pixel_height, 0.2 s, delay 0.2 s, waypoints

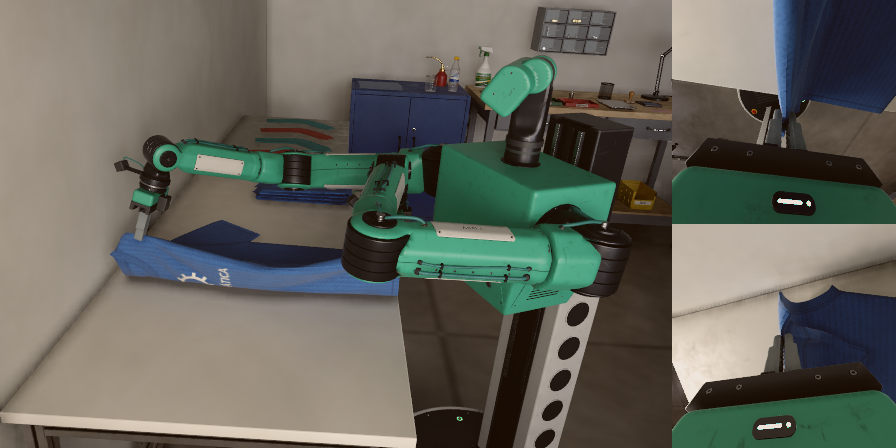R -443 590 1216, -28 95 -13, 6 15 99, 4. L 167 593 1184, 10 99 -1, 6 0 100, 7. Base. Camera 731, 2 40 91, 100 -5 0

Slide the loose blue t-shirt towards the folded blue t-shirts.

R140230148495501501497 L392249144 B500500500
